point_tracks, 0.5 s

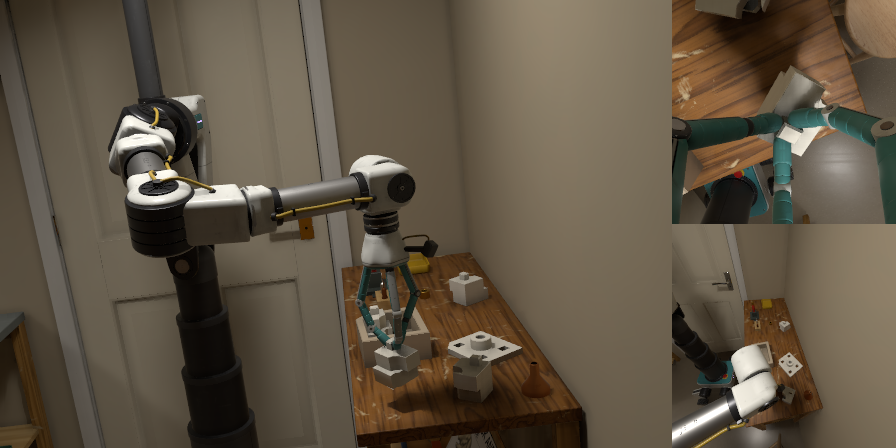R 103 206 1300, 12 96 24, -80 24 -55, 9, tips 0 -8 197, 10 5 198, -11 5 198. Base. Camera 633, -12 -96 -23
0: (386.5, 275.6, 1.272)
1: (400.0, 337.8, 1.308)
2: (387.7, 343.1, 1.293)
3: (0.000, -0.008, 0.197)
4: (0.010, 0.005, 0.198)
5: (-0.011, 0.005, 0.198)
base: (0.000, 0.000, 0.000)

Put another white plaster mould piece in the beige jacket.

0: (374.2, 235.6, 1.319)
1: (382.5, 296.9, 1.358)
2: (380.9, 300.8, 1.339)
3: (0.000, 0.000, 0.194)
4: (-0.006, -0.002, 0.192)
5: (0.007, 0.000, 0.192)
